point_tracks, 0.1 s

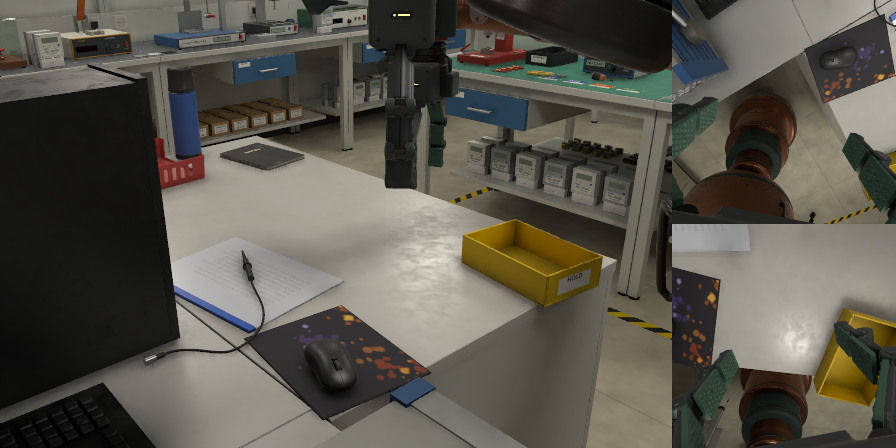R 145 -89 1121, 3 92 38, 46 -35 81, 113. L 65 -63 696, 2 92 39, 9 -39 92, 138. Camera 1337, -2 -92 -39
0: (423.6, 97.9, 1.075)
1: (406.9, 181.3, 1.067)
2: (435.5, 158.6, 1.175)
10: (400.2, 43.5, 0.649)
11: (398.3, 141.3, 0.768)
12: (397.9, 188.0, 0.623)

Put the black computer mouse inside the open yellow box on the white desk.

0: (396.4, 125.6, 1.038)
1: (371.7, 210.8, 1.037)
2: (417.3, 186.6, 1.133)
10: (399.2, 44.0, 0.649)
11: (397.6, 141.7, 0.768)
12: (397.0, 188.7, 0.623)
